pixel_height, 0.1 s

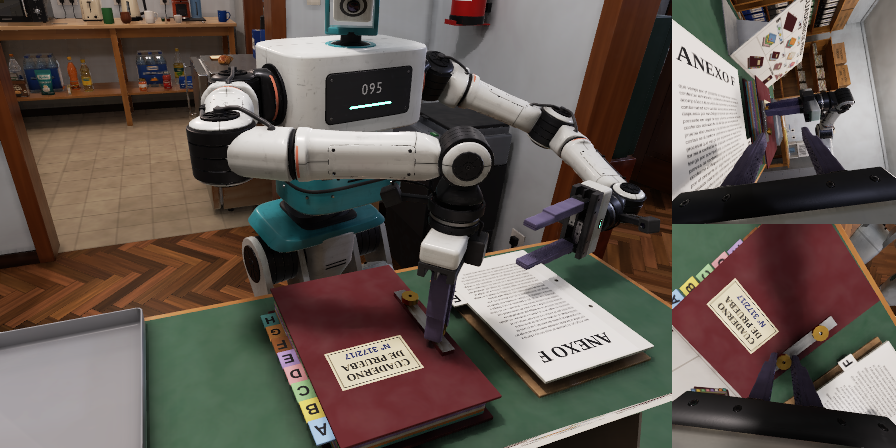R 157 458 542, 0 100 0, 44 0 90, 26. L 328 397 679, -85 5 -52, -4 -100 -2, 64. Base. Camera 536, 1 48 88, 100 -2 0

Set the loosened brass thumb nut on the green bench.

R436323080500487500490 B500500500
